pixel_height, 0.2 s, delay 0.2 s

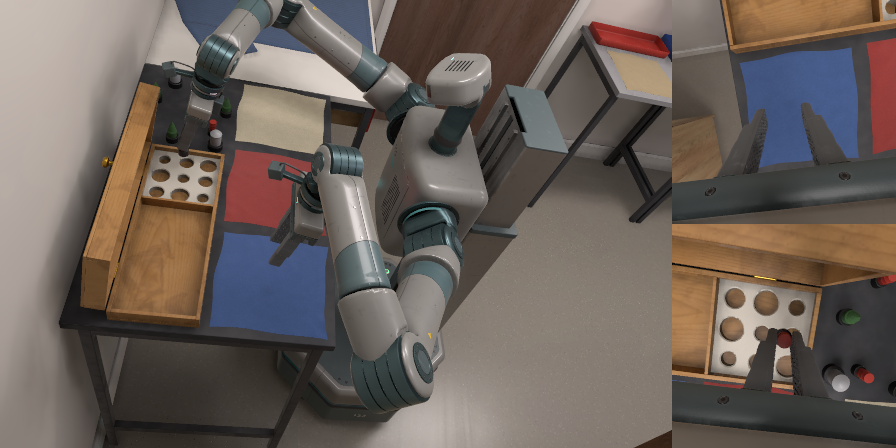R -147 942 963, -24 97 -1, -2 0 100, 18. L 87 876 640, -24 97 0, -2 0 100, 45. Base. Camera 1054, 18 76 63, 97 -23 0

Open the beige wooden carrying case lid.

R165139089500500501497 L276248178 B500500500
